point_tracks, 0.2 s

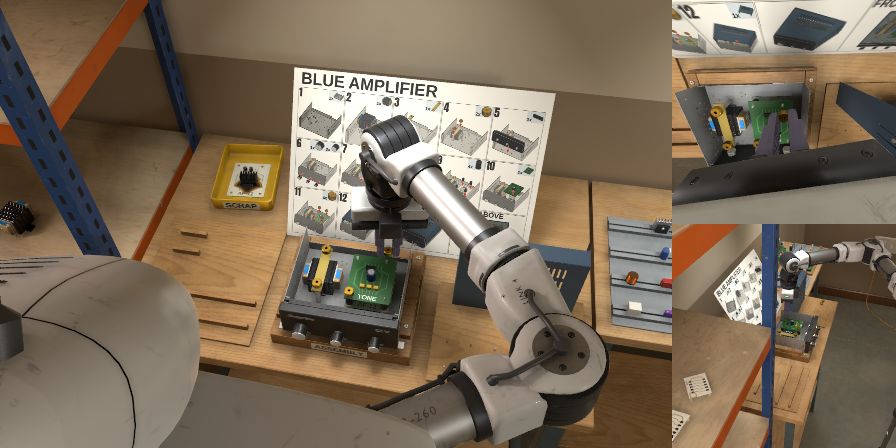R 83 37 1064, 4 63 77, 100 -2 -4, 13. Base. Camera 961, -4 -63 -77
0: (388.7, 195.9, 0.971)
1: (376.8, 246.5, 1.065)
2: (397.7, 246.0, 1.063)
base: (0.000, 0.000, 0.000)

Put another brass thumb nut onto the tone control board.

0: (386.9, 199.4, 0.983)
1: (377.2, 249.7, 1.076)
2: (394.1, 248.1, 1.076)
